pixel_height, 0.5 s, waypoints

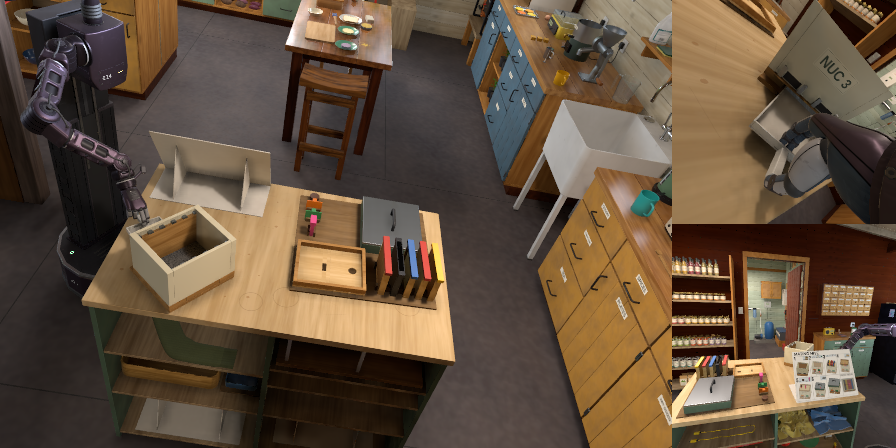R -461 1296 1377, 2 100 -3, 66 -3 -75, 37, tips 13 14 104, 19 64 105, 5 64 105, -9 36 47, -18 35 42. Base. Camera 1327, 11 65 75, 99 -17 0

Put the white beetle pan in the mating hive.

R139220031499492499486t501526493i500486497m499487496r501499500l500500500 B500500500
